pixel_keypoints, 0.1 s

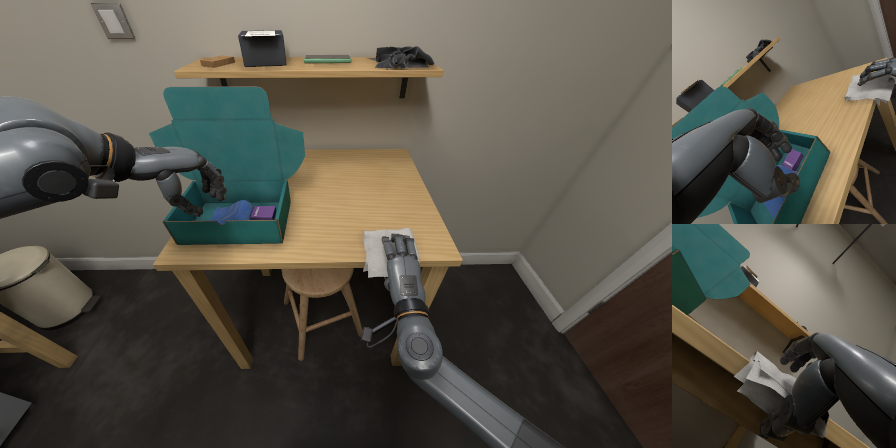R 129 85 610, 0 -19 98, 0 -98 -19, 78, tips 17 -1 124, 28 94 125, 6 94 125, -17 94 121. L -242 -43 471, 12 60 79, -55 70 -45, 29, tips 17 -24 123, 26 -70 125, 6 -69 125, -15 -69 121. Base. Head 0 42. Camera 1250, 0 -74 -67

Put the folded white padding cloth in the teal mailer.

R564576498551574497552520500t500503500i500499500m500499500r500494500 L328383501361476503379453498t500501500i500500500m500500500r500500500 B500500500 E499500
